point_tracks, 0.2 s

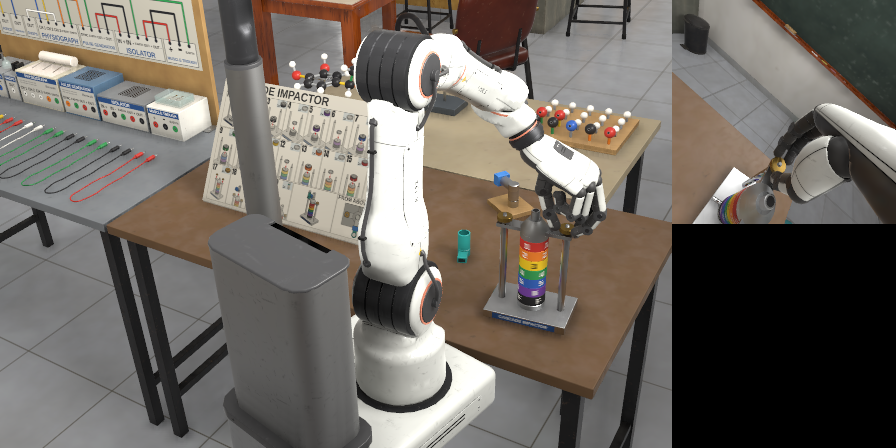R 443 -1 1582, 7 85 53, 91 15 -37, 21, tips 20 46 176, 33 90 178, 9 88 177, -14 57 89, -30 56 80. Base. Camera 1083, -7 -85 -52
0: (570.3, 167.4, 1.518)
1: (554.5, 220.8, 1.590)
2: (576.5, 224.1, 1.574)
3: (0.020, 0.046, 0.176)
4: (0.033, 0.090, 0.178)
5: (0.009, 0.088, 0.177)
6: (-0.014, 0.057, 0.089)
7: (-0.030, 0.056, 0.080)
base: (0.000, 0.000, 0.000)

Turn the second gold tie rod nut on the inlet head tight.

0: (570.6, 166.8, 1.521)
1: (559.9, 219.8, 1.592)
2: (571.8, 224.5, 1.575)
3: (0.023, 0.053, 0.174)
4: (0.033, 0.088, 0.178)
5: (0.009, 0.086, 0.177)
6: (-0.014, 0.058, 0.085)
7: (-0.029, 0.056, 0.078)
